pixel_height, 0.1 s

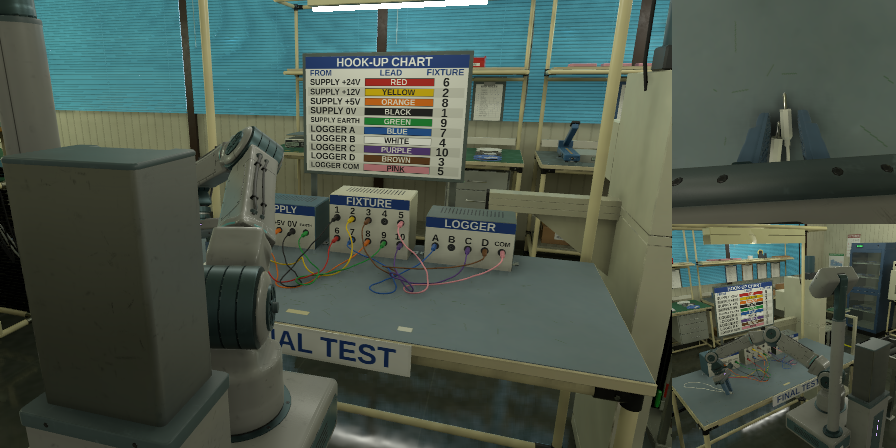R -343 450 1159, 10 93 -35, -95 -1 -30, 28. Base. Camera 466, 0 28 96, 100 0 0

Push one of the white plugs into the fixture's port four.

R200267016500500500500 B500500500
